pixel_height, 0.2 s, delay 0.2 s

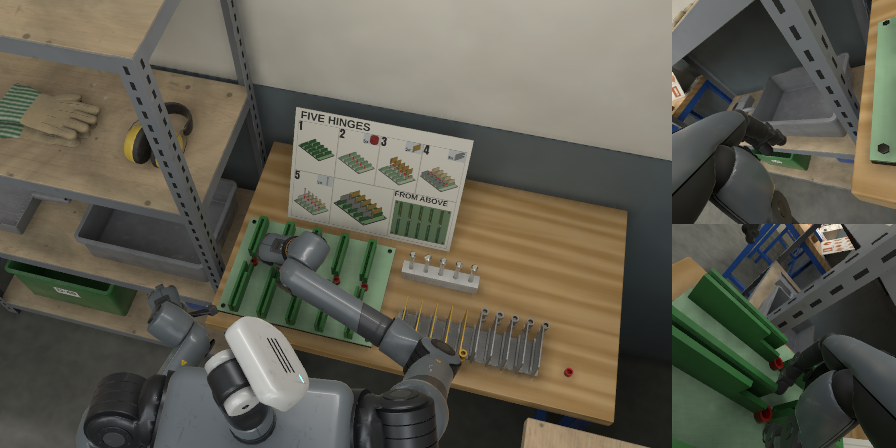R -182 1491 765, 8 97 22, -91 -2 42, 18, tips 16 23 123, 26 69 125, 6 44 75, -13 40 67. L -409 1481 626, 0 100 0, 48 0 -88, 96, tips 17 13 122, 29 -106 123, 6 -107 125, -18 -107 121. Base. Camera 1537, -3 86 50, 100 3 0

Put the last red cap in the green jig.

R293255089500502500501t500499500i500500500m500500500r500500500 L178314056 B500500500
